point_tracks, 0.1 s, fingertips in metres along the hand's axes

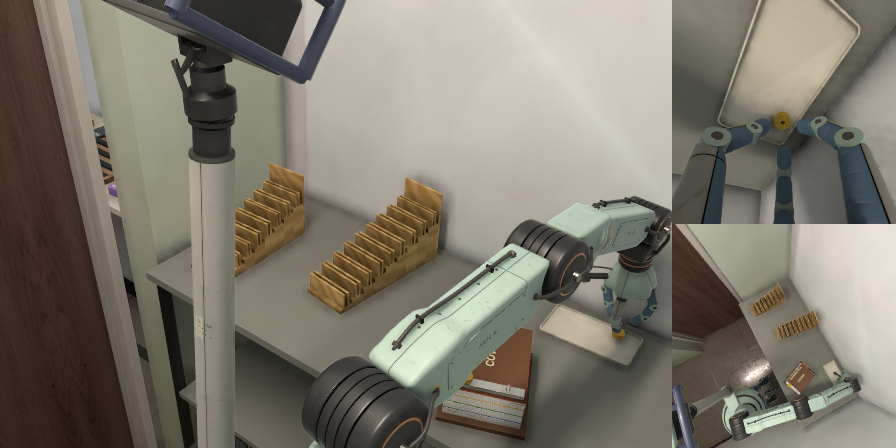R 587 195 1388, 9 80 59, 62 -51 59, 35, tips 0 -26 147, 22 13 146, -22 13 146. Base. Camera 949, 0 -85 -53
0: (630.9, 273.7, 1.317)
1: (615.9, 325.9, 1.372)
2: (625.9, 309.8, 1.405)
3 thumb: (0.000, -0.026, 0.147)
4 index: (0.022, 0.013, 0.146)
5 middle: (-0.022, 0.013, 0.146)
base: (0.000, 0.000, 0.000)

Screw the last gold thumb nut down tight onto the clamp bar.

0: (631.1, 273.3, 1.318)
1: (616.4, 325.5, 1.373)
2: (626.3, 309.1, 1.407)
4 index: (0.023, 0.013, 0.147)
5 middle: (-0.022, 0.013, 0.147)
